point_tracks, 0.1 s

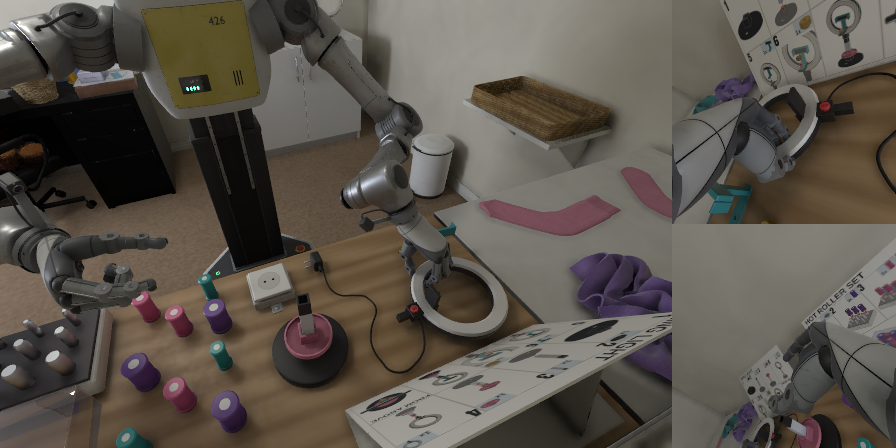R -241 49 427, 97 -10 20, 22 64 -73, 40, tips 12 12 134, 16 90 136, 7 47 80, -11 43 71. L 188 116 742, 4 74 67, -84 -34 43, 19, tips 16 -33 133, 26 -68 136, 6 -69 136, -11 -74 131. Base. Camera 1405, -3 -75 -66
0: (40.3, 274.1, 0.403)
1: (152.2, 245.3, 0.449)
2: (143.3, 279.3, 0.405)
3: (0.012, 0.012, 0.134)
4: (0.016, 0.090, 0.136)
5: (0.007, 0.047, 0.080)
6: (-0.011, 0.043, 0.071)
10: (427.2, 236.5, 0.662)
11: (411.1, 271.4, 0.751)
12: (427.7, 278.6, 0.734)
13: (0.016, -0.033, 0.133)
14: (0.026, -0.068, 0.136)
15: (0.006, -0.069, 0.136)
16: (-0.011, -0.074, 0.131)
base: (0.000, 0.000, 0.000)

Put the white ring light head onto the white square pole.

0: (40.3, 273.9, 0.403)
1: (152.1, 245.2, 0.450)
2: (143.2, 279.0, 0.406)
3: (0.013, 0.013, 0.134)
4: (0.016, 0.089, 0.136)
6: (-0.011, 0.044, 0.071)
10: (425.4, 223.0, 0.638)
11: (415.7, 263.6, 0.720)
12: (426.4, 267.9, 0.708)
13: (0.021, -0.073, 0.114)
14: (0.022, -0.042, 0.125)
15: (0.006, -0.053, 0.128)
16: (-0.011, -0.068, 0.130)
